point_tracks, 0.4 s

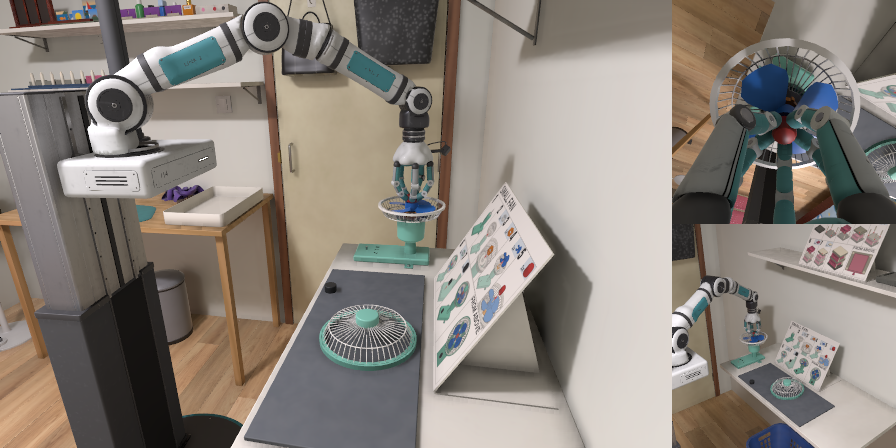R 210 -80 1154, 3 94 33, -61 28 -74, 20, tips 0 -18 146, 17 -5 146, 10 15 146, -9 15 146, -17 -5 146. Base. Camera 1405, -3 -94 -33
0: (412.2, 150.9, 1.114)
1: (414.1, 192.6, 1.169)
2: (407.2, 195.9, 1.139)
3: (0.000, -0.018, 0.146)
4: (0.017, -0.005, 0.146)
5: (0.010, 0.015, 0.146)
6: (-0.009, 0.015, 0.146)
7: (-0.017, -0.005, 0.146)
base: (0.000, 0.000, 0.000)

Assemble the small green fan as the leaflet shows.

0: (411.9, 150.7, 1.113)
1: (416.0, 192.9, 1.162)
2: (405.3, 195.1, 1.145)
3: (0.000, -0.019, 0.146)
4: (0.017, -0.006, 0.146)
5: (0.010, 0.016, 0.146)
7: (-0.017, -0.006, 0.146)
